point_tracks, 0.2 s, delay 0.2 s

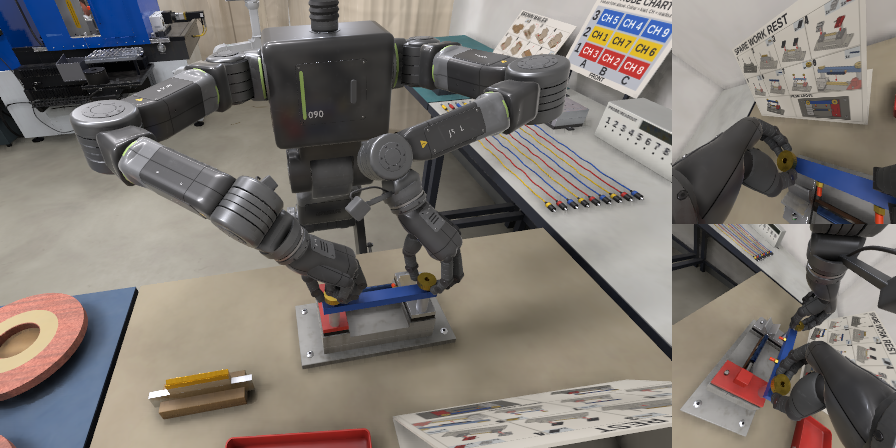R -5 116 608, 2 77 63, 99 -10 8, 24, tips 15 27 124, 24 66 125, 6 67 125, -11 43 56, -22 42 51. L 154 95 627, 3 77 63, -80 -36 48, 24, tips 15 -27 124, 23 -66 125, 6 -67 125, -10 -43 56, -22 -42 51. Base. Camera 638, -3 -77 -63
0: (329.4, 238.9, 0.532)
1: (318.6, 294.4, 0.607)
2: (345.1, 291.4, 0.610)
3: (0.015, 0.027, 0.124)
4: (0.024, 0.066, 0.125)
5: (0.006, 0.067, 0.125)
6: (-0.011, 0.043, 0.056)
7: (-0.022, 0.042, 0.051)
10: (435.5, 224.4, 0.552)
11: (413.7, 273.2, 0.638)
12: (437.6, 284.3, 0.617)
13: (0.015, -0.027, 0.124)
14: (0.023, -0.066, 0.125)
15: (0.006, -0.067, 0.125)
16: (-0.010, -0.043, 0.056)
17: (-0.022, -0.042, 0.051)
base: (0.000, 0.000, 0.000)

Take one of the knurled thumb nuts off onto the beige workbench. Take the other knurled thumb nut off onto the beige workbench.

0: (329.3, 238.3, 0.532)
1: (324.5, 296.5, 0.602)
2: (339.2, 288.4, 0.615)
3: (0.016, 0.048, 0.118)
4: (0.023, 0.057, 0.122)
5: (0.006, 0.056, 0.122)
6: (-0.010, 0.043, 0.056)
10: (435.7, 223.8, 0.551)
11: (416.7, 277.2, 0.629)
12: (434.3, 279.0, 0.625)
13: (0.016, -0.048, 0.118)
14: (0.022, -0.058, 0.123)
15: (0.006, -0.056, 0.121)
17: (-0.021, -0.042, 0.051)
